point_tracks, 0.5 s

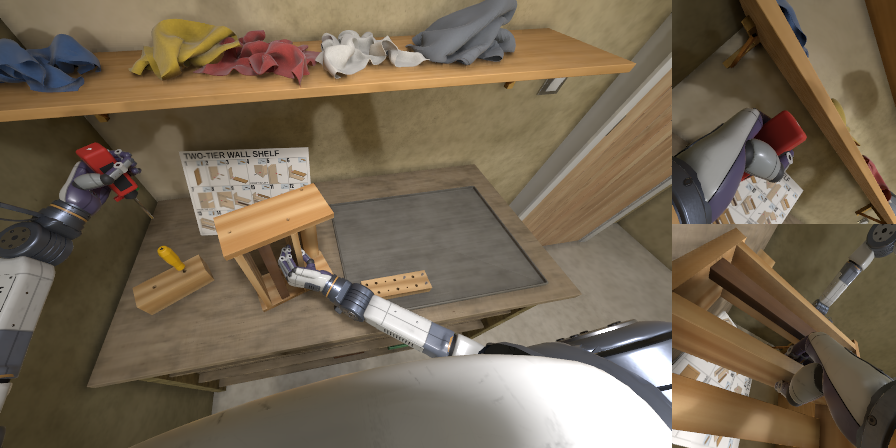R -121 76 665, -40 -77 50, -90 22 -37, 9, tips 10 31 124, 21 54 124, 5 57 125, -12 59 118, -27 60 109. L -450 -140 522, 82 -51 26, 57 70 -43, 0, tips 18 -40 119, 20 -53 120, 6 -43 118, -11 -42 111, -28 -61 110. Base. Head -14 52. Camera 737, 0 -61 -79
0: (305.9, 289.7, 0.604)
1: (296.5, 248.9, 0.670)
2: (286.2, 251.8, 0.659)
3: (0.010, 0.031, 0.124)
4: (0.021, 0.054, 0.124)
5: (0.005, 0.057, 0.125)
6: (-0.012, 0.059, 0.118)
7: (-0.027, 0.060, 0.109)
10: (66.9, 184.5, 0.491)
11: (128.9, 161.2, 0.518)
12: (127.1, 155.9, 0.527)
13: (0.018, -0.040, 0.119)
14: (0.020, -0.053, 0.120)
15: (0.006, -0.043, 0.118)
16: (-0.011, -0.042, 0.111)
17: (-0.028, -0.061, 0.110)
base: (0.000, 0.000, 0.000)
head: (-0.243, 0.908)

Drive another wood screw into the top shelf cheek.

0: (305.9, 290.9, 0.605)
1: (295.9, 250.1, 0.670)
2: (286.8, 252.6, 0.660)
3: (0.010, 0.029, 0.124)
4: (0.021, 0.055, 0.124)
5: (0.005, 0.058, 0.125)
6: (-0.012, 0.060, 0.118)
7: (-0.028, 0.062, 0.110)
10: (66.0, 184.2, 0.489)
11: (128.5, 161.1, 0.517)
12: (126.7, 155.7, 0.525)
13: (0.020, -0.079, 0.094)
14: (0.020, -0.034, 0.112)
15: (0.005, -0.040, 0.117)
16: (-0.011, -0.041, 0.110)
17: (-0.023, -0.057, 0.109)
head: (-0.241, 0.908)
